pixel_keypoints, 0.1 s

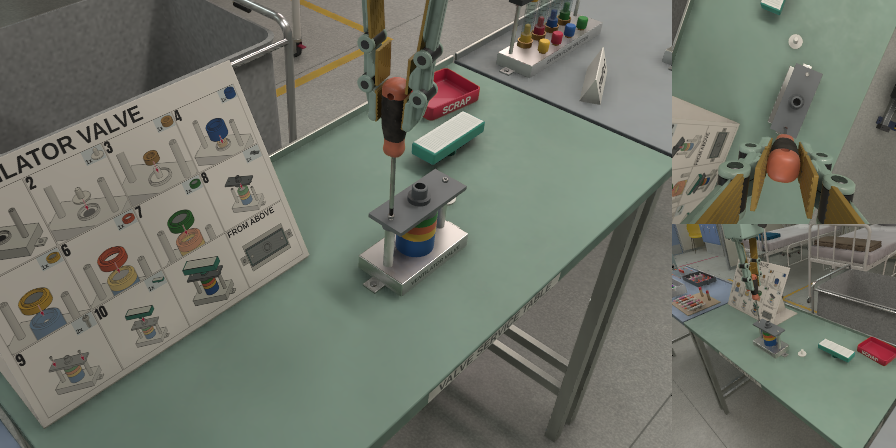R 71 -143 844, 0 75 66, 86 34 -39, 31. Camera 736, 0 -75 -66

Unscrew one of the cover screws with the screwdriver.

R565176502550320492567322512
